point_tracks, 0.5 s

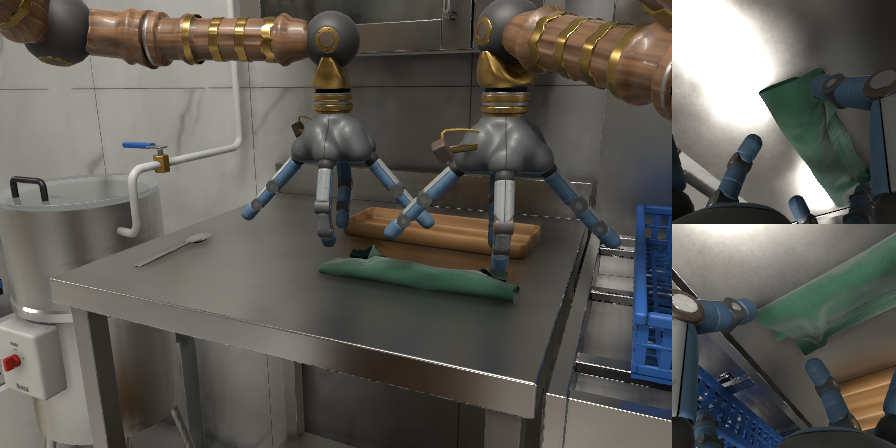R 223 31 784, 3 96 27, 21 -27 94, 77, tips 0 -49 179, 146 0 157, 0 48 179, -145 0 159. L 0 4 905, 2 96 27, 21 -27 94, 78, tips 0 48 179, 146 0 158, 0 -49 179, -143 0 160. Camera 321, -3 -96 -27
0: (501.3, 159.4, 0.752)
1: (498.9, 257.2, 0.738)
2: (494.9, 235.7, 0.829)
3: (0.000, -0.049, 0.179)
4: (0.146, 0.000, 0.157)
5: (0.000, 0.048, 0.179)
6: (-0.145, 0.000, 0.159)
10: (333.3, 150.5, 0.872)
11: (341.1, 217.6, 0.951)
12: (328.0, 234.4, 0.859)
13: (0.000, 0.048, 0.179)
14: (0.146, 0.000, 0.158)
15: (0.000, -0.049, 0.179)
16: (-0.143, 0.000, 0.160)

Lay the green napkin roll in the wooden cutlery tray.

0: (499.0, 173.5, 0.758)
1: (496.5, 270.6, 0.744)
2: (492.6, 248.0, 0.836)
4: (0.146, 0.000, 0.158)
5: (0.000, 0.049, 0.179)
6: (-0.147, 0.000, 0.158)
10: (337.1, 162.9, 0.873)
11: (344.4, 229.1, 0.951)
12: (331.8, 247.0, 0.859)
13: (0.000, 0.049, 0.179)
15: (0.000, -0.050, 0.179)
16: (-0.147, 0.000, 0.157)
